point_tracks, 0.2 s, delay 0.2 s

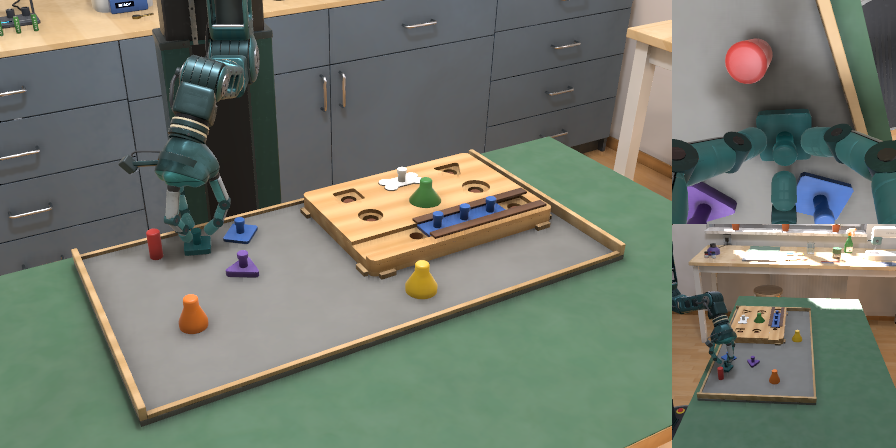R -233 5 1288, 2 87 50, 43 -46 78, 29, tips 0 -23 152, 20 11 152, -20 11 152. Base. Camera 699, -2 -86 -50
0: (185.4, 160.1, 1.228)
1: (185.2, 232.9, 1.269)
2: (202.0, 219.2, 1.307)
3: (0.000, -0.023, 0.152)
4: (0.020, 0.011, 0.152)
5: (-0.020, 0.011, 0.152)
base: (0.000, 0.000, 0.000)

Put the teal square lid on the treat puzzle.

0: (185.9, 164.1, 1.232)
1: (186.0, 236.4, 1.273)
2: (202.1, 223.1, 1.310)
3: (0.000, -0.021, 0.152)
4: (0.018, 0.010, 0.152)
5: (-0.018, 0.010, 0.152)
